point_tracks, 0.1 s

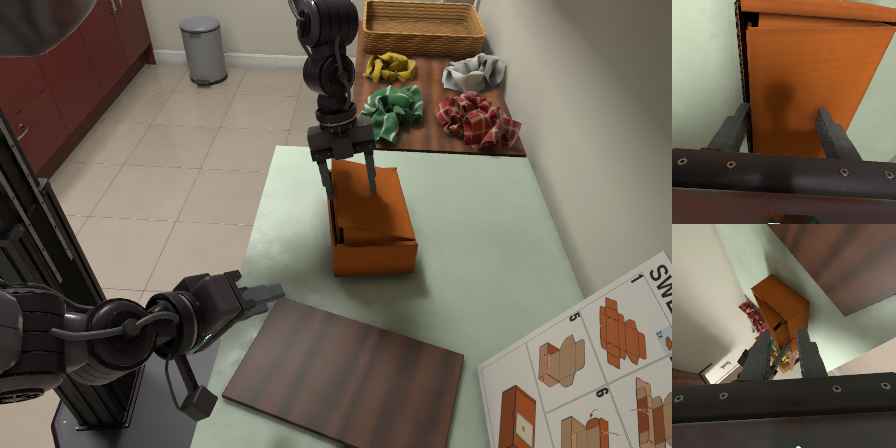R -90 97 613, 58 -6 81, -64 57 51, 26. L 27 -66 869, 19 84 51, 98 -18 -7, 68. Base. Camera 641, 1 -74 -68
0: (186.9, 319.3, 0.516)
1: (275.4, 289.2, 0.601)
2: (254.9, 306.9, 0.625)
10: (337.9, 124.7, 0.807)
11: (373.7, 182.5, 0.866)
12: (326.4, 191.3, 0.872)
base: (0.000, 0.000, 0.000)

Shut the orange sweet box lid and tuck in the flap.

0: (129.6, 348.8, 0.491)
1: (236.3, 317.8, 0.567)
2: (218.9, 336.3, 0.592)
10: (348.8, 128.9, 0.815)
11: (371.5, 190.7, 0.879)
12: (324.9, 192.5, 0.874)
